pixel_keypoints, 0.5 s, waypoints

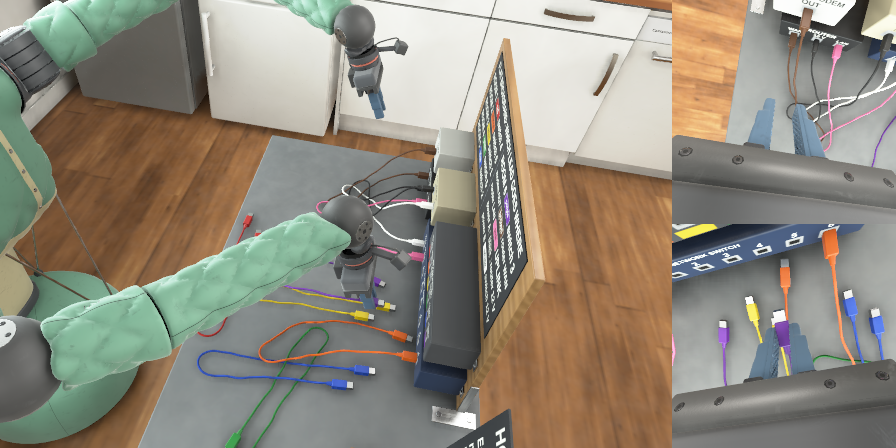R 65 143 985, 23 71 67, -17 71 -69, 14. L 105 -273 1224, 31 70 64, -17 70 -69, 22. Camera 902, 8 -69 -72

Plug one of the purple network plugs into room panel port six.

R550584400563641404561655412 L529261500541336500543321500
